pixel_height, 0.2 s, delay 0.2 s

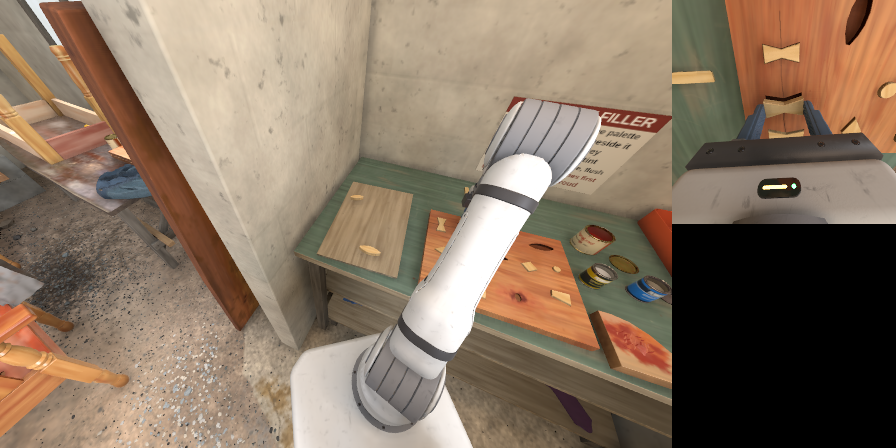R 455 569 539, 0 100 0, -26 0 -97, 55. Base. Camera 627, 0 73 68, 100 0 0

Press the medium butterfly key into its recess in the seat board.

R464223052500500500490 B500500500
